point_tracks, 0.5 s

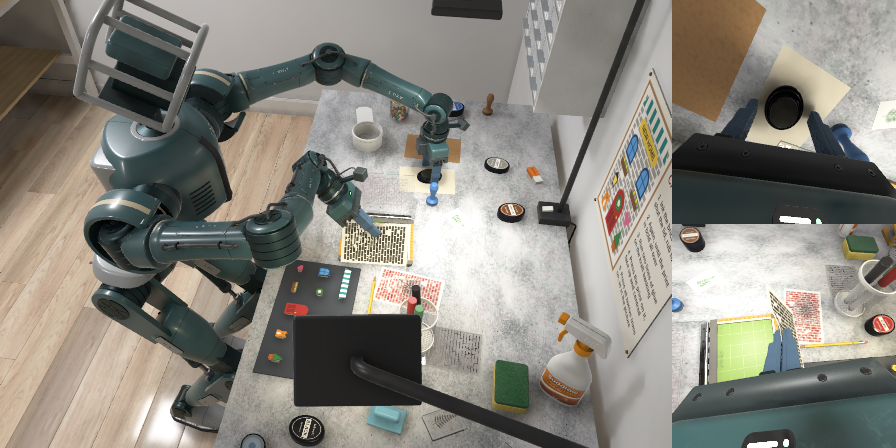R 88 15 1309, 69 65 31, -11 53 -84, 0. L 259 -144 1580, 2 68 73, 17 72 -68, 70. Base. Camera 1086, -2 -68 -73
0: (337.2, 194.6, 1.272)
1: (373.9, 227.2, 1.318)
2: (373.4, 231.9, 1.301)
10: (433.8, 135.8, 1.492)
11: (434.0, 181.4, 1.549)
12: (424.7, 160.0, 1.610)
base: (0.000, 0.000, 0.000)

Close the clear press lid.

0: (337.2, 194.6, 1.271)
1: (373.9, 227.2, 1.318)
2: (373.4, 232.0, 1.301)
10: (429.7, 122.8, 1.459)
11: (430.4, 171.3, 1.511)
12: (421.1, 147.8, 1.580)
